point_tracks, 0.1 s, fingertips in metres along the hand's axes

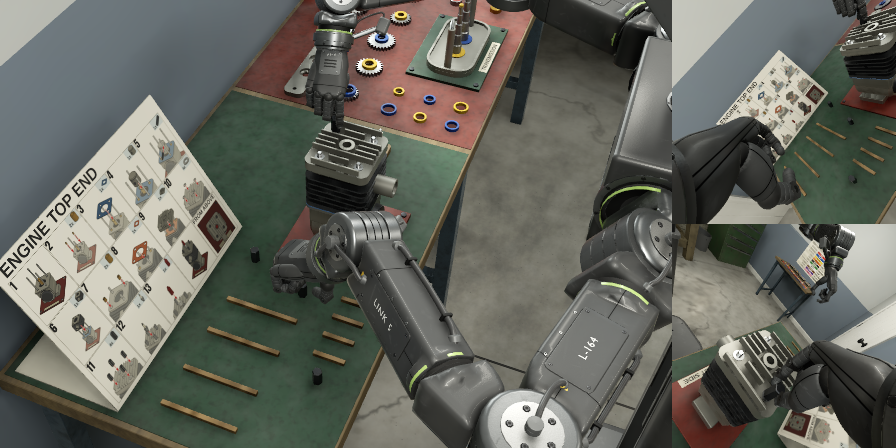R -1 -174 1415, -2 71 70, -14 70 -71, 0, tips 6 30 105, 21 45 106, 6 38 58, -8 35 52, -18 34 47. L -39 88 1128, 0 68 73, 79 45 -42, 11, tips 14 -23 91, 14 -56 92, 5 -36 62, -8 -34 55, -18 -33 50. Base. Camera 1954, 1 -68 -73
0: (335.7, 57.3, 1.331)
1: (335.0, 114.8, 1.422)
2: (333.3, 122.1, 1.408)
3 thumb: (0.006, 0.030, 0.105)
4 index: (0.021, 0.045, 0.106)
5 middle: (0.006, 0.038, 0.058)
6 ring: (-0.008, 0.035, 0.052)
7 little: (-0.018, 0.034, 0.047)
10: (303.1, 228.1, 1.040)
11: (314.2, 295.1, 1.121)
12: (296.3, 283.9, 1.134)
13 thumb: (0.014, -0.023, 0.091)
14 index: (0.014, -0.056, 0.092)
15 middle: (0.005, -0.036, 0.062)
16 ring: (-0.008, -0.034, 0.055)
17 little: (-0.018, -0.033, 0.050)
base: (0.000, 0.000, 0.000)

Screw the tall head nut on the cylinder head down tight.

0: (335.9, 57.6, 1.331)
1: (335.1, 114.9, 1.423)
2: (333.5, 122.3, 1.409)
3 thumb: (0.016, 0.039, 0.102)
4 index: (0.017, 0.037, 0.102)
6 ring: (-0.009, 0.035, 0.052)
7 little: (-0.017, 0.034, 0.048)
10: (303.2, 228.0, 1.040)
11: (314.2, 294.9, 1.122)
12: (296.4, 283.8, 1.134)
17 little: (-0.017, -0.033, 0.050)
